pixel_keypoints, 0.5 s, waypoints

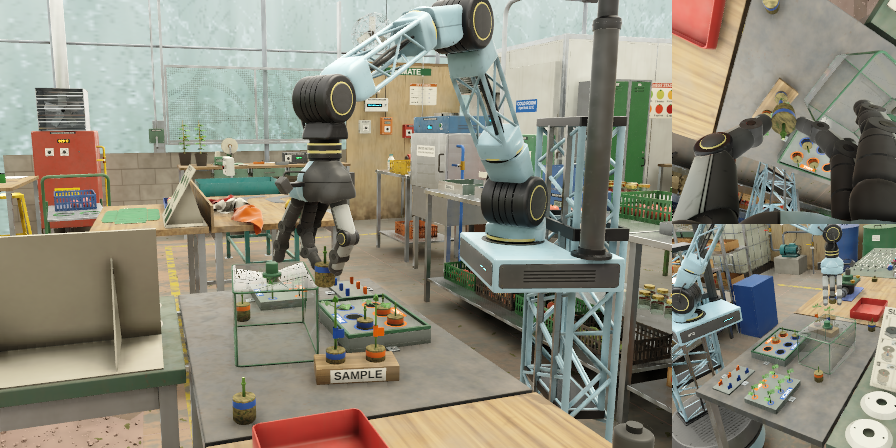R -19 63 1026, 0 99 16, -65 -12 75, 30, tips 0 -28 176, 30 99 175, 0 25 178, -30 97 175. Base. Camera 451, -1 -99 -16

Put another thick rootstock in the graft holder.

R503457614507549618499543609t500508498i500496501m500487496r500497501 B500500500
